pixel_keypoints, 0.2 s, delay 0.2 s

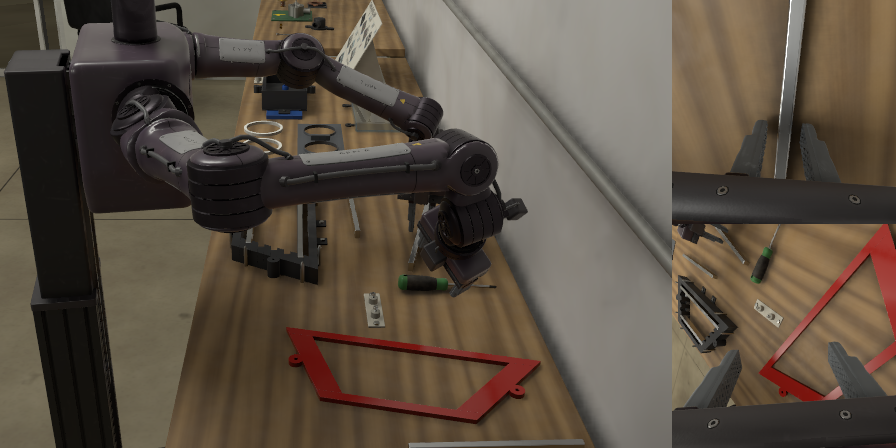R 160 63 1202, -6 35 93, 51 82 -27, 80. L 195 6 1821, -3 89 45, 98 12 -18, 30. Base. Camera 845, 2 -89 -45

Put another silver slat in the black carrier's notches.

R619521500 L587433501588505502579503499 B500500500
